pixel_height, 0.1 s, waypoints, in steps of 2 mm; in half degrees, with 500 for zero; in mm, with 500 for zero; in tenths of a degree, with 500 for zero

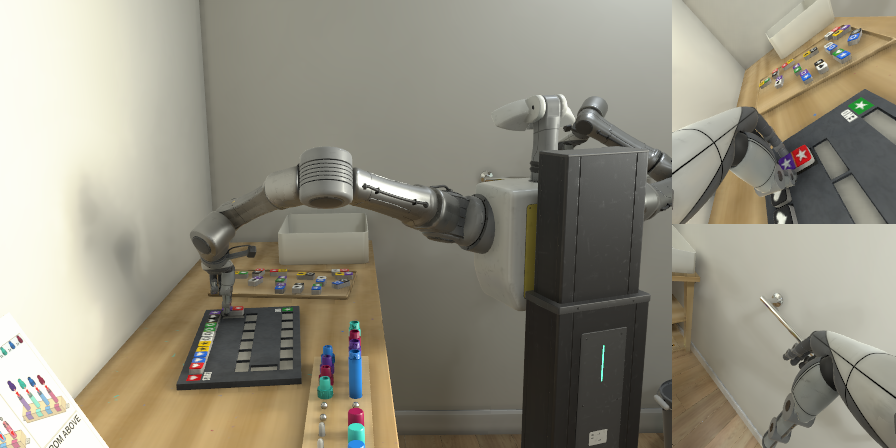R 733 288 2095, 0 100 0, -30 0 95, 104, tips 9 -10 133, 25 112 135, 7 113 135, -11 113 131. L -277 511 1501, 0 100 0, 11 0 -99, 10, tips 16 -32 134, 16 -69 135, 7 -48 68, -11 -46 60. Base. Camera 1349, 0 20 98, 100 2 0

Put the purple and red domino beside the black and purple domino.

R562173531500500500500 L227309415500501500490t501484495i503516495m500501501r500500500 B500500500
